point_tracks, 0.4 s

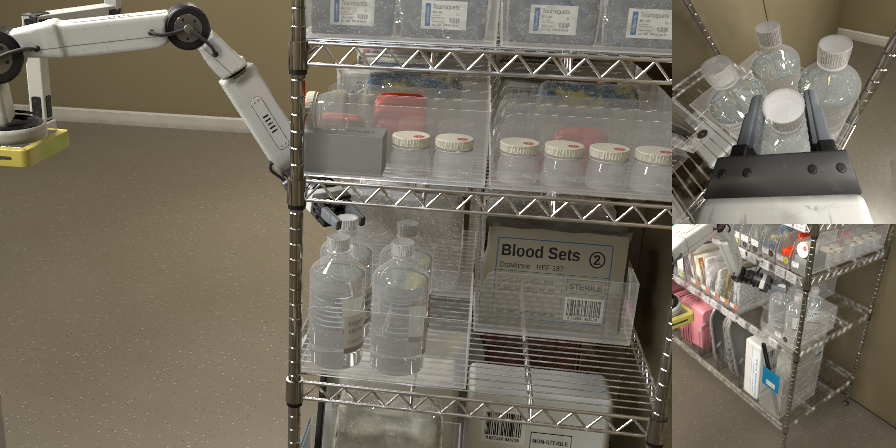R 21 -6 1498, 47 47 -75, -88 14 -46, 36. Camera 708, 3 -94 -33
0: (315.6, 189.3, 1.588)
1: (360.9, 217.4, 1.511)
2: (332.7, 221.9, 1.485)

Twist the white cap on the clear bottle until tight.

0: (315.2, 189.7, 1.589)
1: (366.3, 216.8, 1.518)
2: (326.1, 223.2, 1.481)
